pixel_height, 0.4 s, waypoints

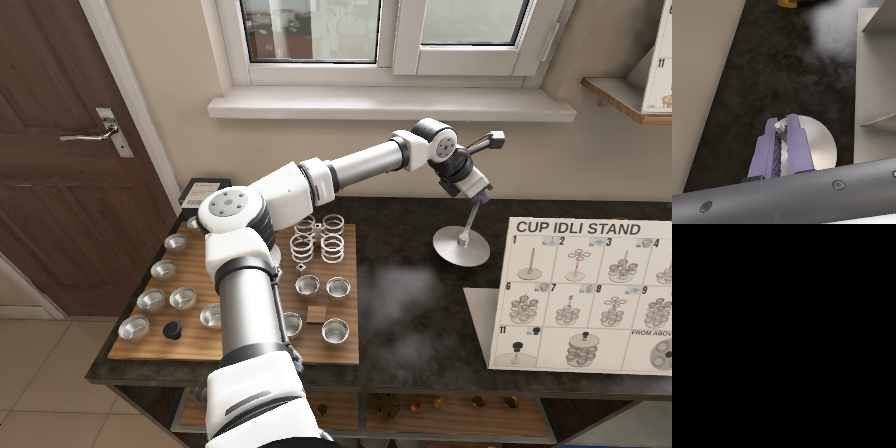R 321 437 561, 68 71 21, 29 1 -96, 8. Base. Head -15 43. Camera 635, 0 68 73, 100 0 0

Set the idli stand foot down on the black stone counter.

R480193202500500500492 B535567500
